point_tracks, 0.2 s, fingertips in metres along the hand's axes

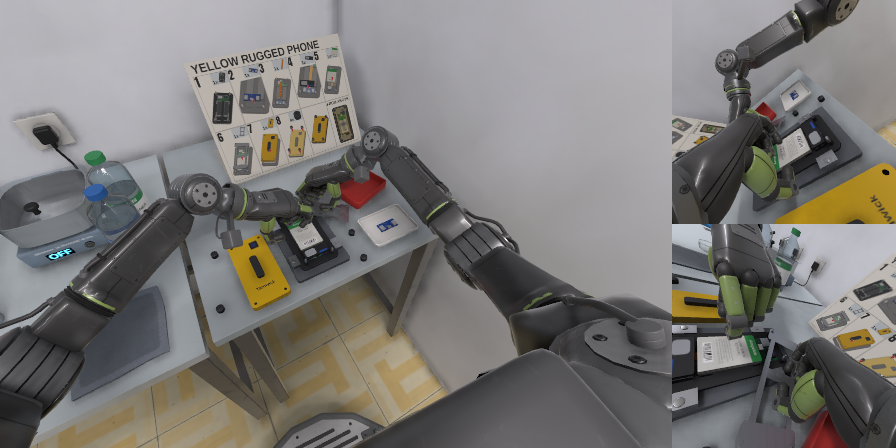R -49 -38 728, -20 76 61, -96 -28 4, 7, tips 17 32 106, 17 65 108, 7 44 74, -10 40 66, -21 39 59. L -93 20 636, 19 56 80, -85 50 -15, 21, tips 17 -22 107, 17 -72 108, 7 -44 74, -10 -40 66, -21 -39 59. Base. Head -23 49. Camera 537, 0 -65 -76
0: (323.5, 164.9, 0.655)
1: (320.4, 209.2, 0.728)
2: (310.0, 206.1, 0.729)
3 thumb: (0.017, 0.032, 0.106)
4 index: (0.017, 0.065, 0.108)
5 middle: (0.007, 0.044, 0.074)
6 ring: (-0.010, 0.040, 0.066)
7 little: (-0.021, 0.039, 0.059)
10: (272.4, 196.9, 0.540)
11: (283.9, 236.8, 0.633)
12: (300.5, 227.3, 0.639)
13 thumb: (0.017, -0.022, 0.107)
14 index: (0.017, -0.072, 0.108)
15 middle: (0.007, -0.044, 0.074)
16 ring: (-0.010, -0.040, 0.066)
17 little: (-0.021, -0.039, 0.059)
base: (0.000, 0.000, 0.000)
head: (-0.403, 0.854)

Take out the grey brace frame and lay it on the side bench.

0: (323.7, 165.1, 0.654)
1: (320.5, 209.4, 0.727)
2: (310.2, 206.4, 0.729)
4 index: (0.017, 0.066, 0.108)
5 middle: (0.007, 0.044, 0.075)
10: (272.5, 197.0, 0.539)
11: (283.9, 236.9, 0.633)
12: (300.5, 227.4, 0.639)
15 middle: (0.007, -0.044, 0.073)
